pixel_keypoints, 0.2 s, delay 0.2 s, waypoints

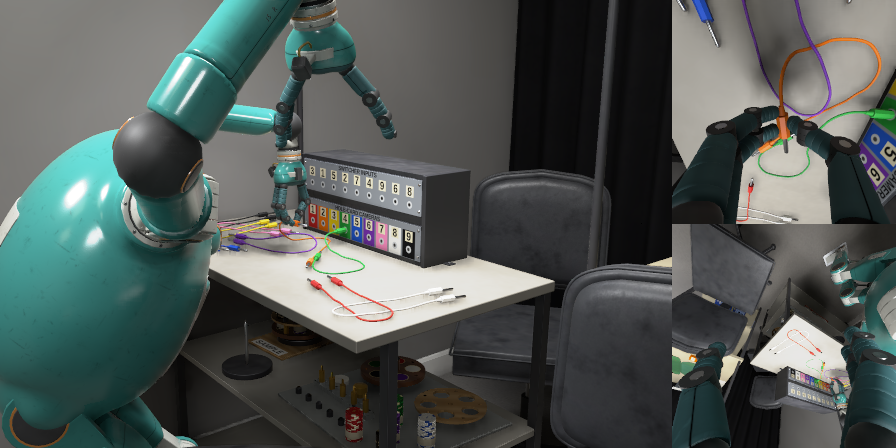R -3 -126 956, 16 84 52, -96 1 28, 126, tips 0 -75 146, 12 74 147, -12 74 147. L -109 -13 1795, 5 98 19, 77 -15 61, 7, tips 0 11 145, 12 -13 146, -12 -12 147. Base. Camera 490, 0 -97 -23

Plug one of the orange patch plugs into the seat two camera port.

R482232500 L455416529460483531457485531t500479489i500516493m500519491 B500500500
